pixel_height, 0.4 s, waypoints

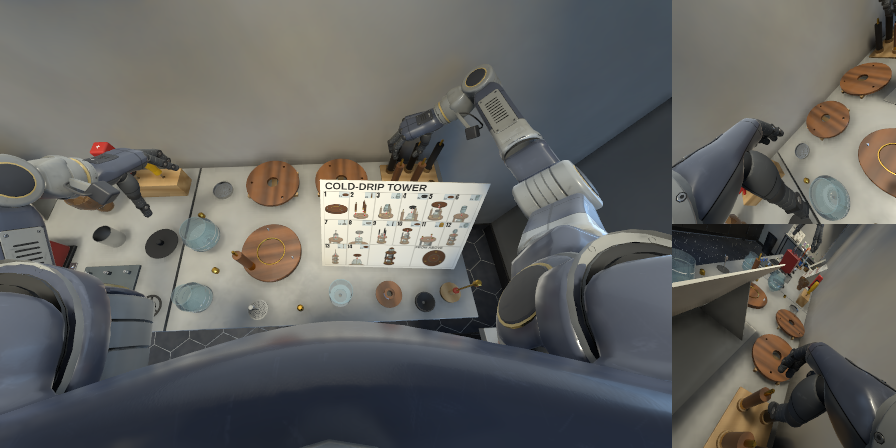R 208 576 487, -5 100 -1, -100 -5 -5, 45, tips 15 17 125, 24 76 125, 6 77 125, -10 40 66, -22 39 59. L -388 455 288, 1 100 6, -22 6 -97, 96, tips 15 12 123, 21 -106 124, 4 -106 125, -13 -107 122, -28 -104 102. Base. Head -3 66. Camera 767, 0 91 41, 100 0 0

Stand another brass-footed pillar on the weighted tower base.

R397169110500500500501t500500500m500500499r500500499l500500500 L159187313 B500500500
